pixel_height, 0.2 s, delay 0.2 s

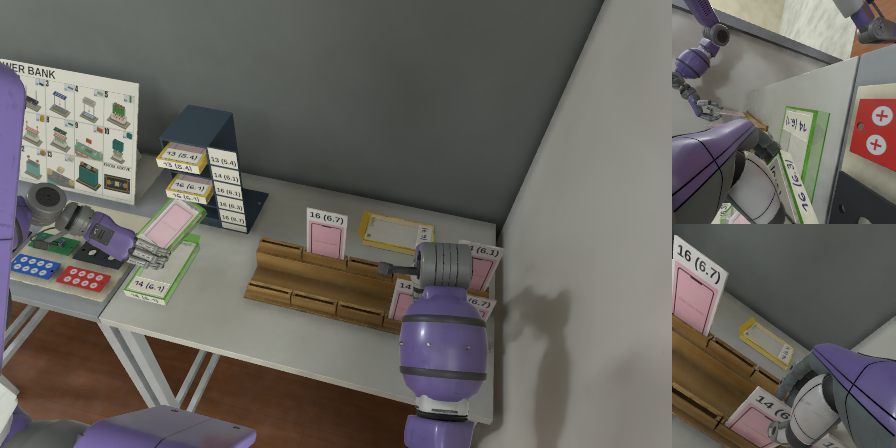R 185 705 513, 0 100 0, 24 0 97, 23, tips 15 28 124, 23 66 125, 6 66 125, -10 40 66. L -388 817 671, 39 79 48, -79 2 61, 89, tips 15 8 124, 21 -96 125, 4 -97 125, -12 -97 122. Base. Camera 857, 3 72 69, 100 -5 0

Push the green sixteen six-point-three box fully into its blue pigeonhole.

R417286152500500500501t500500500i500500500m500499500r500500500 L142251048495499503485t502456501i499530499m500515499r500507501 B500500500
